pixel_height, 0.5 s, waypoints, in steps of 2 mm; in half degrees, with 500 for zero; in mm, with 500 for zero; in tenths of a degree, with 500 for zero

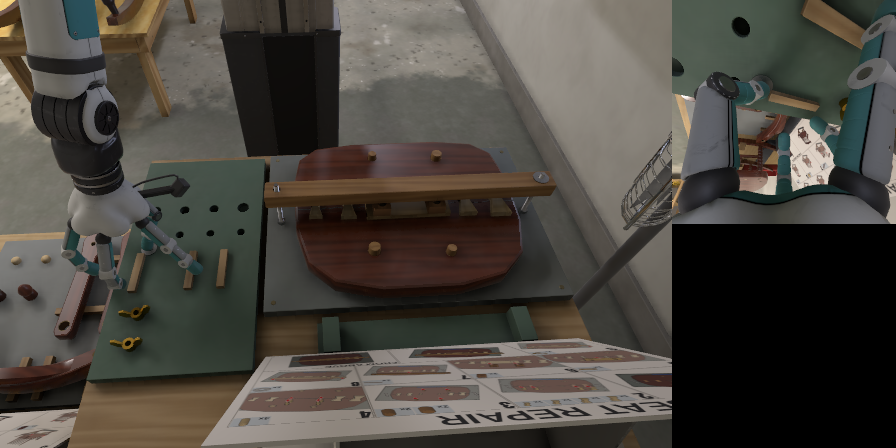R -327 556 360, -10 98 -18, -47 -21 -86, 70, tips 0 -40 145, 111 -36 131, 26 36 147, -26 36 147, -113 -36 129. Base. Camera 1435, 0 79 61, 100 -1 0

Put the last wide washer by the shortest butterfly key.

R130258439500500500506t500491503i503499497m500500500r500500500l501500500 B500500500
